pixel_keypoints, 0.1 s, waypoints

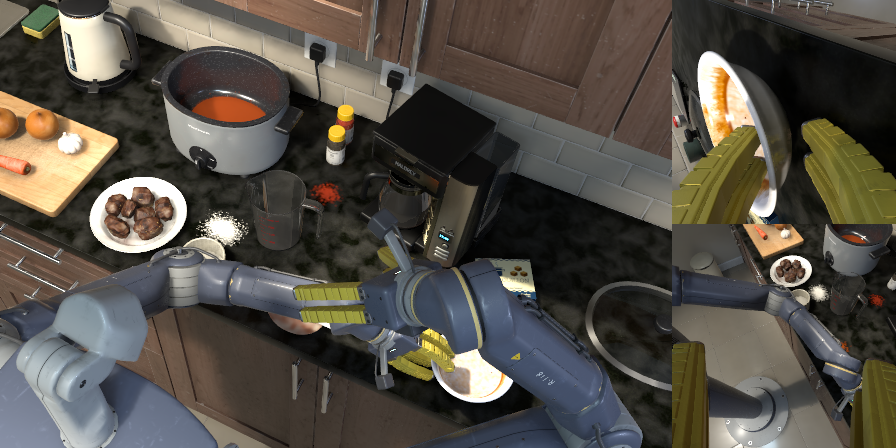R 10 76 996, -56 -5 83, 79 -33 52, 110. L 204 275 1475, 74 49 45, -66 41 64, 31. Camera 1365, 5 -60 -80

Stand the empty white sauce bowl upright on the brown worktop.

L560669500594712499612703501
